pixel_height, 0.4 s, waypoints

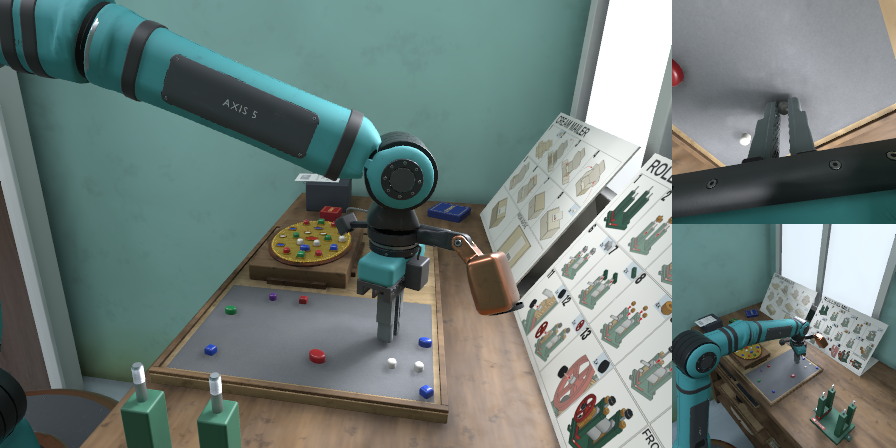R 78 357 548, 0 100 0, 52 0 86, 10. Camera 389, 1 35 94, 100 -1 0

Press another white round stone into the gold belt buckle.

R376290068500500500490
